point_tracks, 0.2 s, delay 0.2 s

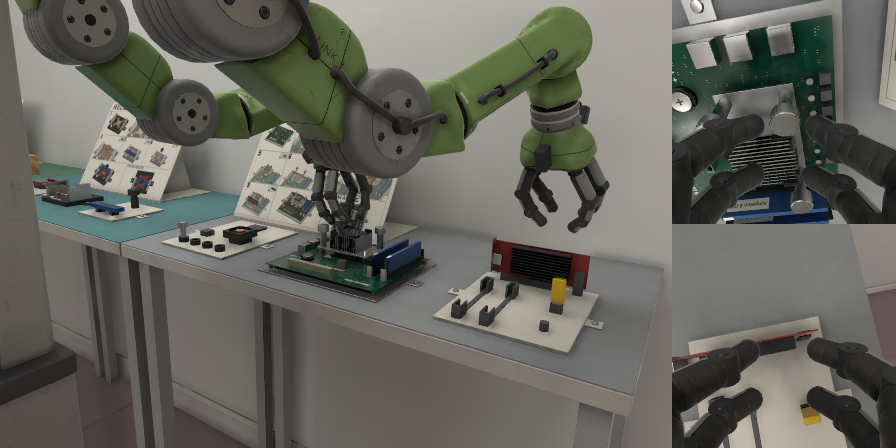R 335 -15 762, 29 80 52, 71 19 -68, 30, tips 18 -23 147, 18 23 147, -18 23 147, -18 -23 147. L 18 -17 982, 14 99 9, 72 -17 67, 25, tips 19 21 146, 18 -21 146, -18 -21 146, -18 21 146. Base. Camera 1192, 1 -97 -25
0: (555.8, 140.9, 0.699)
1: (544.7, 209.9, 0.779)
2: (578.4, 215.6, 0.745)
3: (0.018, -0.023, 0.147)
4: (0.018, 0.023, 0.147)
5: (-0.018, 0.023, 0.147)
6: (-0.018, -0.023, 0.147)
10: (335.5, 151.3, 0.971)
11: (352.7, 212.2, 0.997)
12: (335.9, 215.8, 0.966)
13: (0.019, 0.021, 0.146)
14: (0.018, -0.021, 0.146)
15: (-0.018, -0.021, 0.146)
16: (-0.018, 0.021, 0.146)
base: (0.000, 0.000, 0.000)

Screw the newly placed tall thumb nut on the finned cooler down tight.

0: (555.7, 141.0, 0.699)
1: (544.6, 209.9, 0.779)
2: (578.5, 215.6, 0.745)
3: (0.018, -0.023, 0.146)
4: (0.018, 0.024, 0.147)
5: (-0.018, 0.024, 0.147)
6: (-0.018, -0.024, 0.147)
10: (334.5, 154.2, 0.965)
11: (347.4, 212.6, 1.015)
12: (346.4, 218.1, 0.971)
13: (0.019, 0.020, 0.146)
14: (0.018, -0.020, 0.146)
